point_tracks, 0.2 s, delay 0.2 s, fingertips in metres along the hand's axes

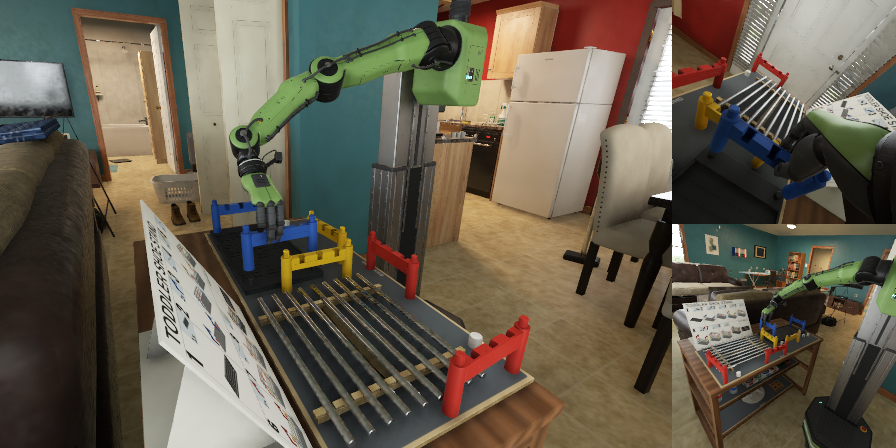R -148 21 809, 0 96 29, 51 25 -82, 12, tips 15 38 125, 22 65 126, 2 65 130, -10 40 66. Base. Camera 441, 3 -94 -34
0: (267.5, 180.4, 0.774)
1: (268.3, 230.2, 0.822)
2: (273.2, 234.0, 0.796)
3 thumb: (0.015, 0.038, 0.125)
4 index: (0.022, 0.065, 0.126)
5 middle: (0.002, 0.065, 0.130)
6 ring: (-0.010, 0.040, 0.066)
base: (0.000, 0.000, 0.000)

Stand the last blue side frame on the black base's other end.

0: (269.7, 184.6, 0.780)
1: (269.9, 234.7, 0.822)
2: (273.0, 237.1, 0.805)
3 thumb: (0.016, 0.064, 0.115)
4 index: (0.021, 0.054, 0.124)
5 middle: (0.004, 0.053, 0.127)
